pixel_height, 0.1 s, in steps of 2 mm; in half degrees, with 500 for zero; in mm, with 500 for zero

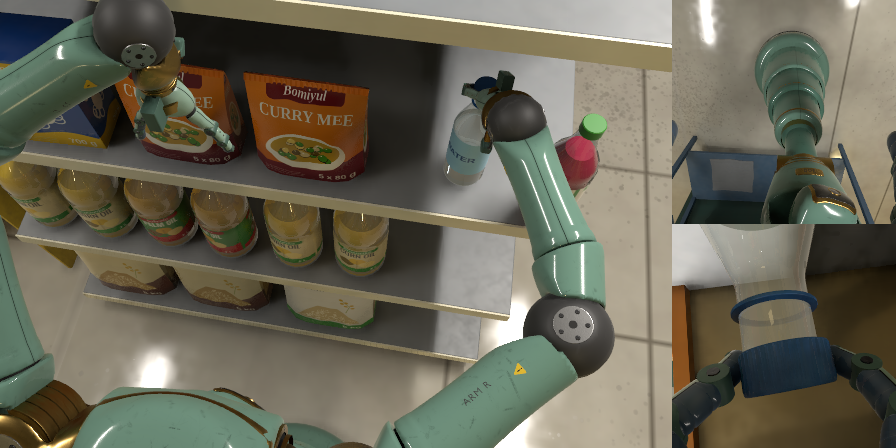R 193 748 559, 0 64 77, -99 -11 10, 29, tips 0 -19 96, 0 20 97. L -182 592 383, 0 100 0, 98 0 -18, 83, tips 0 50 96, 0 -49 97. Camera 1972, -2 90 43, 100 3 0

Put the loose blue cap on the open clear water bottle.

R486092609500500500485t500512497i500483495 L182138690
